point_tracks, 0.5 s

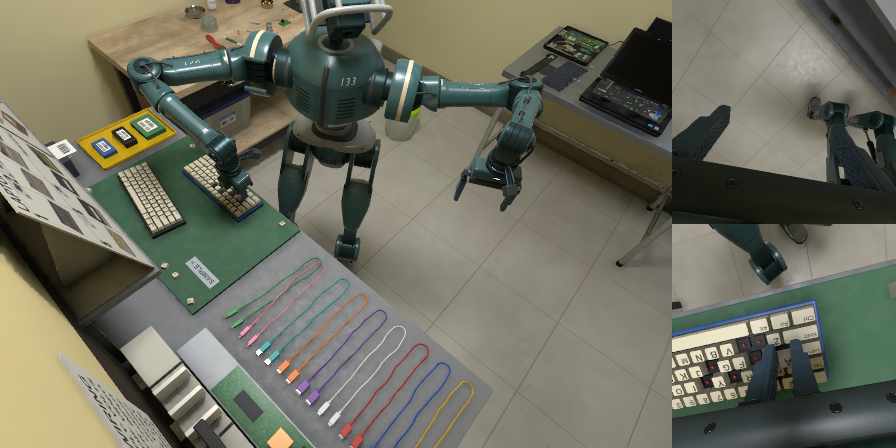R -295 -97 1246, 5 49 87, 73 58 -37, 15. L 374 -61 1031, -8 60 80, -97 -23 8, 110. Base. Camera 1825, 8 -60 -80
0: (230.2, 168.8, 1.142)
1: (237.2, 189.2, 1.252)
2: (244.3, 195.3, 1.239)
10: (497.8, 166.7, 0.935)
11: (454.3, 193.9, 1.036)
12: (504.4, 205.4, 1.025)
base: (0.000, 0.000, 0.000)

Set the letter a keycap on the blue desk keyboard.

0: (230.4, 171.0, 1.151)
1: (237.7, 191.4, 1.261)
2: (243.9, 196.8, 1.250)
